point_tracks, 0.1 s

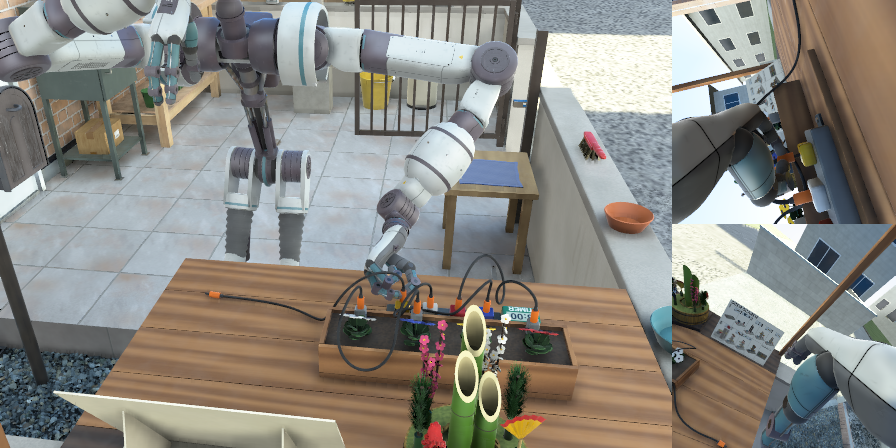R -304 -274 1216, 1 87 49, -19 48 -85, 119, tips 21 -14 152, 30 130 154, 6 130 155. L 152 159 1385, 46 71 -54, 86 -19 47, 0, tips 25 -41 133, 27 -68 136, 9 -55 79. Camera 926, -2 -87 -50
0: (171.4, 20.1, 1.157)
1: (193.6, 73.4, 1.275)
2: (165.1, 94.1, 1.156)
3: (0.021, -0.014, 0.152)
4: (0.030, 0.130, 0.154)
5: (0.006, 0.130, 0.155)
10: (376.5, 255.0, 1.450)
11: (406.6, 293.2, 1.390)
12: (399.3, 295.4, 1.380)
13: (0.025, -0.041, 0.133)
14: (0.027, -0.068, 0.136)
15: (0.009, -0.055, 0.079)

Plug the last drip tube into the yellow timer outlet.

0: (171.3, 20.1, 1.157)
1: (193.6, 73.3, 1.275)
2: (165.1, 94.0, 1.156)
10: (376.7, 256.5, 1.453)
11: (406.6, 294.7, 1.392)
12: (399.3, 296.8, 1.382)
13: (0.029, -0.068, 0.118)
14: (0.033, -0.045, 0.119)
15: (0.009, -0.055, 0.080)
